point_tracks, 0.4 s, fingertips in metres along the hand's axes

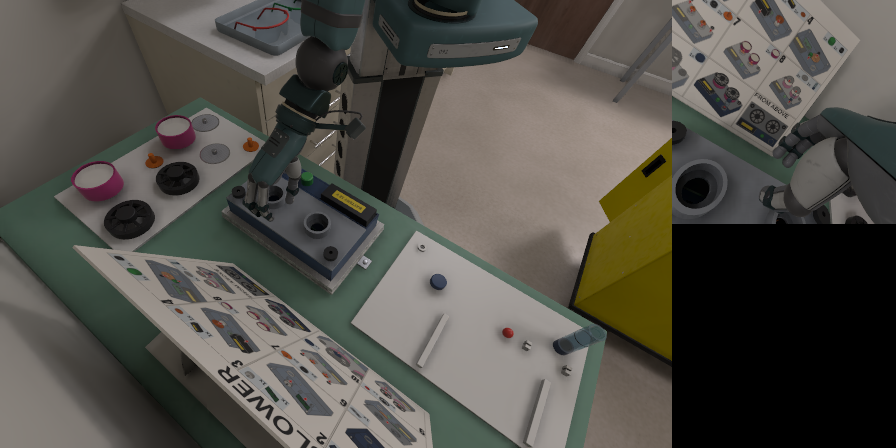R -102 -34 565, -6 64 76, -70 52 -49, 34, tips 15 22 124, 24 71 126, 6 71 125. Base. Camera 563, 6 -58 -81
0: (270.8, 147.8, 0.474)
1: (289.0, 196.5, 0.579)
2: (264.7, 211.6, 0.552)
3 thumb: (0.015, 0.022, 0.124)
4 index: (0.024, 0.071, 0.126)
5 middle: (0.006, 0.071, 0.125)
base: (0.000, 0.000, 0.000)

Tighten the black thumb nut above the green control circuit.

0: (301.9, 167.3, 0.455)
1: (306.9, 207.8, 0.567)
2: (289.3, 228.3, 0.536)
5 middle: (0.007, 0.071, 0.125)
